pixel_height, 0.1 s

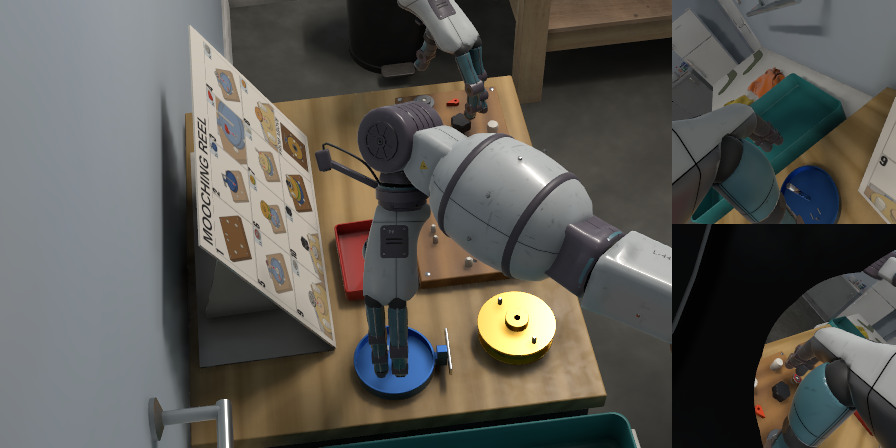R 102 1241 1337, -4 100 -9, 57 -5 -82, 119, tips 21 -14 152, 30 130 154, 6 130 155. L -9 1201 850, 0 100 0, 4 0 100, 119, tips 21 14 152, 30 -130 154, 6 -130 154. Camera 1311, -5 76 65, 100 6 0

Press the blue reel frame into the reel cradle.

R447083067501498500500t500500500i500500500m500500500 L388318109
